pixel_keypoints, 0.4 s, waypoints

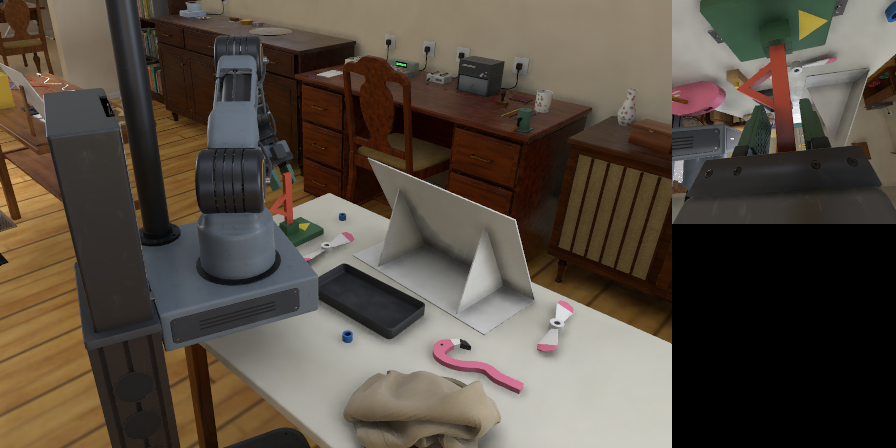R -140 -109 1497, 41 91 0, 71 -33 62, 38. Base. Camera 1556, 1 -88 -47

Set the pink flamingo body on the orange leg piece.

R418360511 B500500500
